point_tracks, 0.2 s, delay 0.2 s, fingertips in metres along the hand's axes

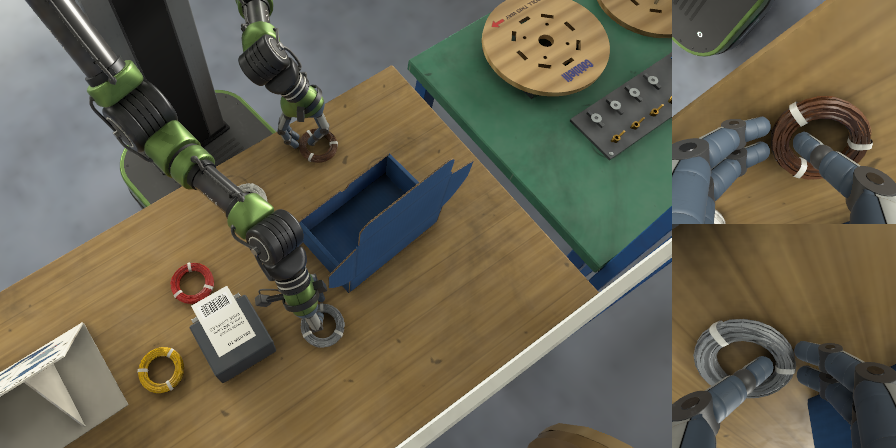R -38 164 1236, 22 35 91, -23 -89 40, 18, tips 0 -18 146, 12 17 147, -12 18 147. L -71 -188 1396, -1 55 84, 100 6 -3, 18, tips 0 16 146, 12 -20 146, -12 -19 146. Base. Camera 1217, 0 -41 -91
0: (299.1, 291.1, 1.126)
1: (317.6, 315.8, 1.228)
2: (313.4, 297.4, 1.243)
3 thumb: (0.000, -0.018, 0.146)
4 index: (0.012, 0.017, 0.147)
5 middle: (-0.012, 0.018, 0.147)
10: (301.3, 99.7, 1.295)
11: (311.8, 138.7, 1.395)
12: (294.5, 137.6, 1.396)
13 thumb: (0.000, 0.016, 0.146)
14 index: (0.012, -0.020, 0.146)
15 middle: (-0.012, -0.019, 0.146)
base: (0.000, 0.000, 0.000)

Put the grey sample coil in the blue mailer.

0: (299.7, 291.5, 1.129)
1: (317.2, 311.9, 1.234)
2: (315.0, 302.0, 1.242)
3 thumb: (0.000, -0.010, 0.143)
4 index: (0.012, 0.012, 0.145)
5 middle: (-0.012, 0.012, 0.145)
10: (301.3, 100.4, 1.297)
11: (311.5, 139.3, 1.396)
12: (294.8, 138.3, 1.397)
13 thumb: (0.000, 0.018, 0.146)
14 index: (0.012, -0.013, 0.146)
15 middle: (-0.012, -0.019, 0.147)
